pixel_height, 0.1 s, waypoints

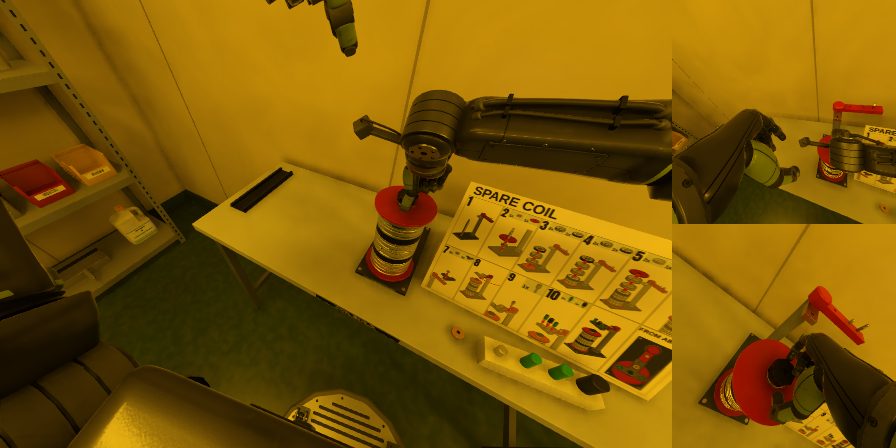R 159 309 379, 0 100 0, 50 0 87, 34, tips 15 13 111, 15 80 111, 6 44 74, -10 40 66, -21 39 59. L 4 19 272, 36 93 12, 13 8 -99, 29, tips 15 -16 125, 15 -77 125, 6 -43 74, -10 -41 66, -21 -39 60. Base. Head 17 45. Camera 569, 0 71 70, 100 0 0

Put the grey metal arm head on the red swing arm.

R407199257500501500490t501508496i501493497m500500499r500500500l500500500 L338025550500501500501t500500500i500500500m500500500r500500500l501500498 B500500500
